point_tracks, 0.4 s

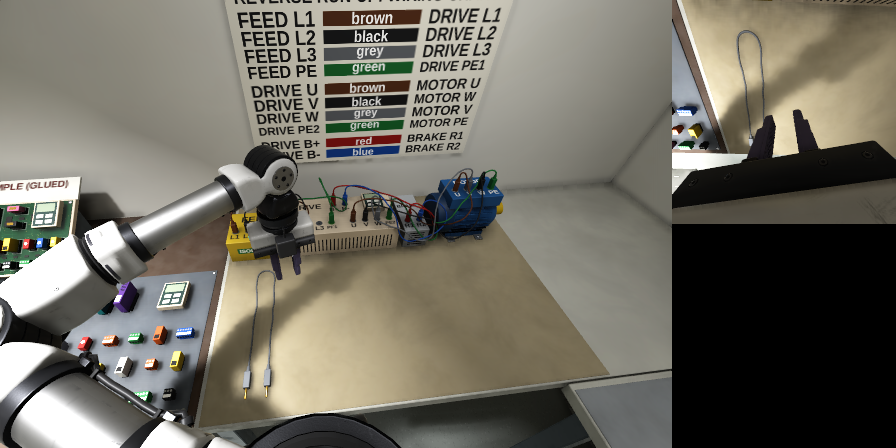R -97 93 599, 2 78 62, 93 -24 28, 26. Base. Head -6 43. Camera 607, 0 -73 -69
0: (278.7, 222.1, 0.525)
1: (275.3, 272.4, 0.593)
2: (297.7, 265.9, 0.606)
base: (0.000, 0.000, 0.000)
head: (-0.099, 0.759)

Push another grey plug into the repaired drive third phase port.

0: (264.4, 240.2, 0.535)
1: (264.1, 298.4, 0.576)
2: (287.8, 292.5, 0.586)
